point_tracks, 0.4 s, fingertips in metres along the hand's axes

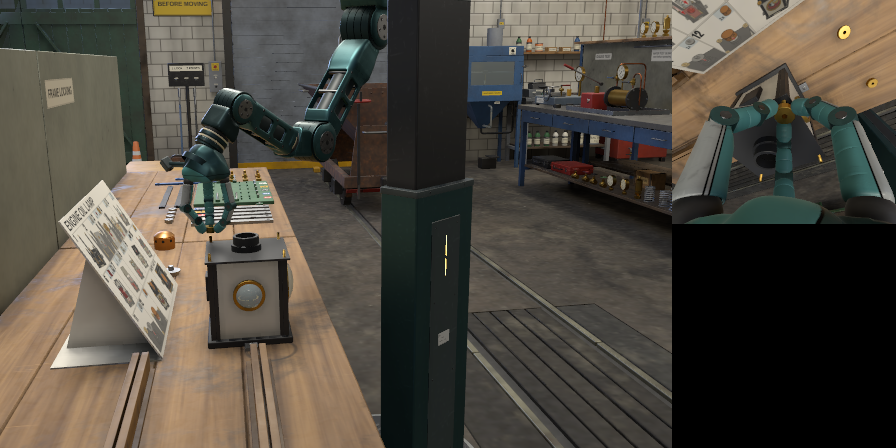R -254 2 1350, 2 97 23, 77 -16 62, 19, tips 0 -17 152, 16 9 152, -16 9 152. Base. Camera 517, -1 -97 -23
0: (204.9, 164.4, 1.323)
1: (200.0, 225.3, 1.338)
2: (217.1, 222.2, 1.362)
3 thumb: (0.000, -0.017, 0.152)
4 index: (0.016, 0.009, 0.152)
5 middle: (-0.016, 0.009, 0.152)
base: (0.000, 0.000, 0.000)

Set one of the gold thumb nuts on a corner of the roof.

0: (205.5, 170.2, 1.325)
1: (203.4, 230.3, 1.345)
2: (213.9, 228.5, 1.360)
3 thumb: (0.000, -0.004, 0.147)
4 index: (0.000, 0.000, 0.144)
5 middle: (-0.001, 0.001, 0.144)
base: (0.000, 0.000, 0.001)
